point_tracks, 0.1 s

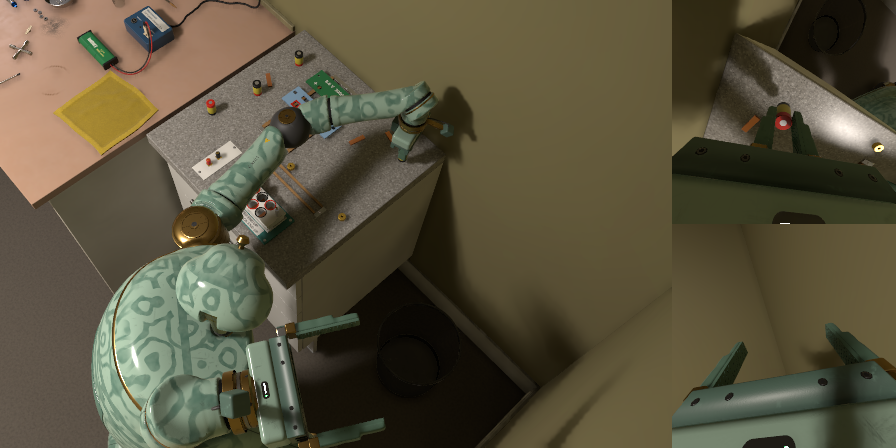R 28 166 772, 97 -22 4, 22 88 -41, 110. L 174 -183 1714, -4 44 90, -51 77 -39, 22. Base. Camera 1508, 4 -45 -89
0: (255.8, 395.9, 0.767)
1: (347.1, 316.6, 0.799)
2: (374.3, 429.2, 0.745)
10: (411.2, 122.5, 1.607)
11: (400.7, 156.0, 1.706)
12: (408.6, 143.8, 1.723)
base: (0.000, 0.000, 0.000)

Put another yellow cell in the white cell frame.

0: (255.9, 396.1, 0.767)
1: (347.2, 316.8, 0.799)
2: (374.4, 429.4, 0.745)
10: (402.0, 137.1, 1.576)
11: (392.9, 169.7, 1.677)
12: (399.0, 158.5, 1.691)
base: (0.000, 0.000, -0.001)
